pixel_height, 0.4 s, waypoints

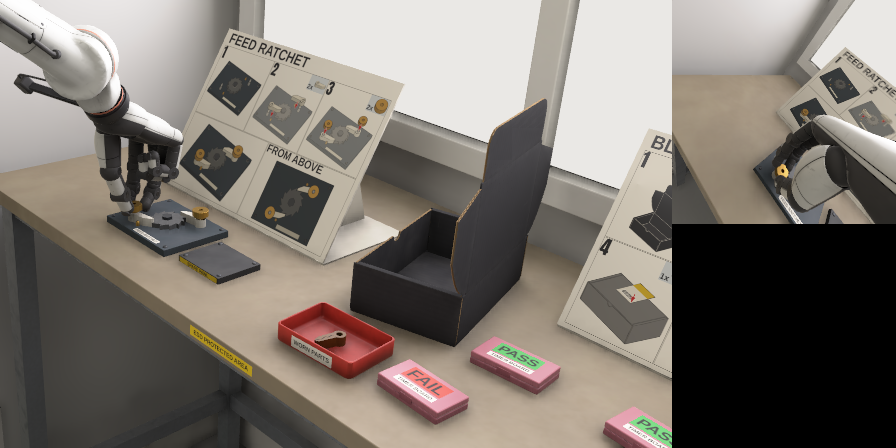R -285 579 1334, -1 100 1, 41 0 91, 12, tips 19 55 174, 37 85 178, 10 92 179, -14 58 85, -30 57 77. Camera 625, 3 41 91, 100 -7 0

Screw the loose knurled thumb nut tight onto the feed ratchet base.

R128202046499531499488t507535483i493474490m497472487r499501496l500502496
